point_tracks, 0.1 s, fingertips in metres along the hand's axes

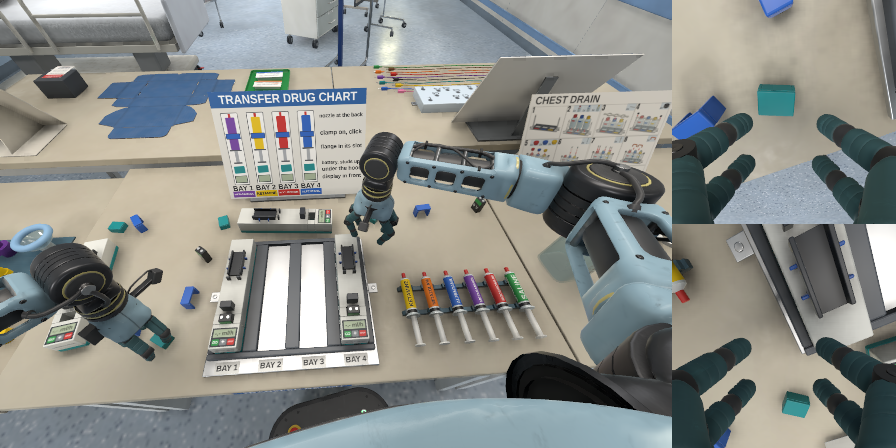R 82 16 640, 0 61 79, -94 -28 22, 47, tips 19 -32 131, 19 32 131, -19 32 131, -19 -31 131. L -375 227 513, -6 72 69, 92 31 -24, 47, tips 18 32 131, 19 -31 132, -19 -31 131, -19 31 131. Base. Camera 611, 0 -61 -79
0: (374.3, 195.7, 0.545)
1: (382.0, 233.7, 0.633)
2: (355.5, 225.8, 0.647)
3 thumb: (0.019, -0.032, 0.131)
4 index: (0.019, 0.032, 0.131)
5 middle: (-0.019, 0.032, 0.131)
6 ring: (-0.019, -0.031, 0.131)
10: (111.4, 308.5, 0.430)
11: (156.9, 345.8, 0.505)
12: (131.5, 331.5, 0.521)
13 thumb: (0.018, 0.032, 0.131)
14 index: (0.019, -0.031, 0.132)
15 middle: (-0.019, -0.031, 0.131)
16 ring: (-0.019, 0.031, 0.131)
base: (0.000, 0.000, 0.000)

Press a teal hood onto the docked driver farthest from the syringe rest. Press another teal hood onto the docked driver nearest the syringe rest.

0: (380.2, 176.1, 0.601)
1: (385.7, 215.0, 0.686)
2: (363.0, 204.8, 0.708)
4 index: (0.019, 0.031, 0.131)
5 middle: (-0.019, 0.031, 0.131)
10: (112.7, 312.3, 0.441)
11: (156.0, 348.7, 0.515)
12: (131.9, 333.6, 0.533)
13 thumb: (0.018, 0.033, 0.131)
14 index: (0.019, -0.032, 0.132)
